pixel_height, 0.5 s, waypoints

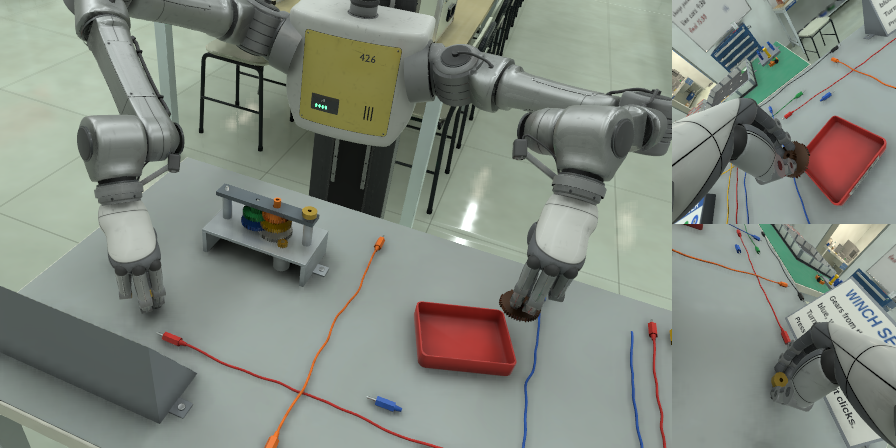R -220 631 605, 0 100 0, 40 0 -92, 20, tips 15 31 135, 25 68 136, 7 67 135, -11 44 71. L 320 519 547, 0 100 0, 36 0 93, 9, tips 16 -36 134, 26 -63 136, 7 -61 136, -11 -46 63. Camera 648, 7 61 79, 99 -11 0

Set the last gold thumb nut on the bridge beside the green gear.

R147291019500500500482t501511497i500494499m499497499r500500495 L524295128500500500491t500494498i499505499m500502499r500500500
